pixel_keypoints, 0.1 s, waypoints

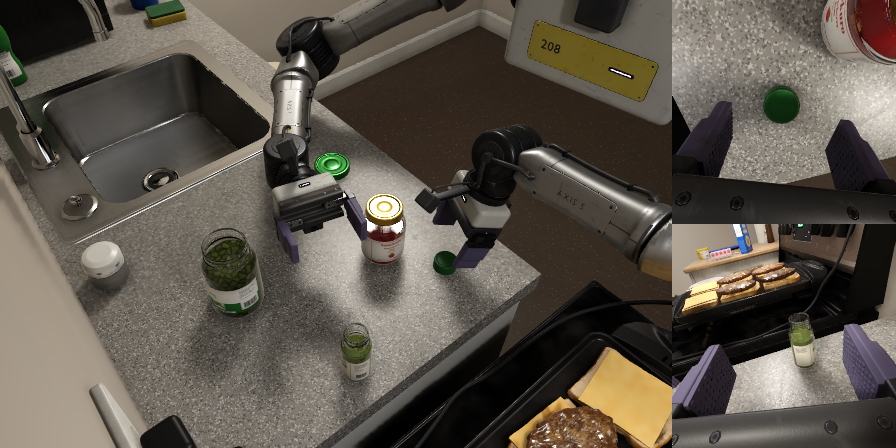R -13 19 796, 39 67 -63, -92 30 -24, 94. L 190 23 888, -27 70 66, -22 -71 67, 82. Base. Camera 740, -3 -67 -74

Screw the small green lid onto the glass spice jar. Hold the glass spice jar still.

R471485465537556459460592462 L652435499607486499630556499 B500500500
